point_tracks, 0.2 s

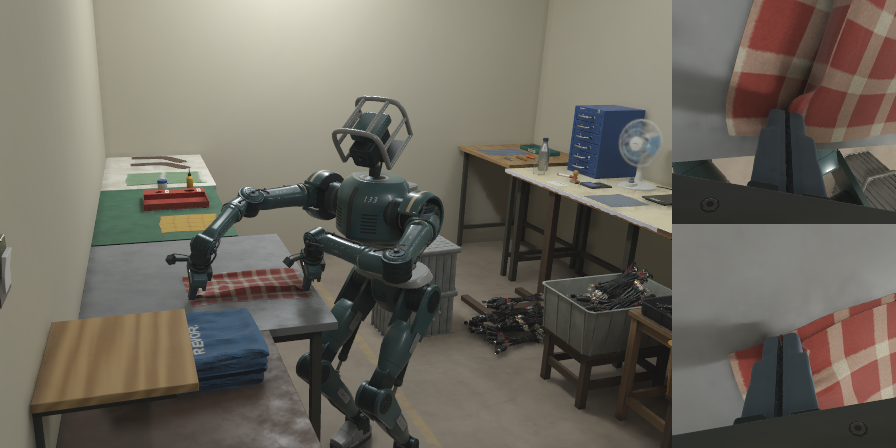R -454 224 2020, -29 77 57, -27 -64 72, 2. L -98 205 2104, -17 77 62, -25 -64 73, 2. Base. Camera 1639, 2 -96 -29
0: (197.2, 266.4, 1.951)
1: (191.4, 296.6, 2.012)
2: (190.6, 291.6, 2.028)
10: (310.6, 258.6, 2.030)
11: (304.5, 283.1, 2.112)
12: (305.9, 287.8, 2.096)
base: (0.000, 0.000, 0.000)

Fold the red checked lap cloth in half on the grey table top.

0: (197.0, 267.2, 1.949)
1: (190.9, 297.0, 2.011)
2: (190.3, 292.4, 2.025)
10: (310.5, 259.3, 2.024)
11: (304.5, 283.9, 2.106)
12: (305.9, 288.3, 2.091)
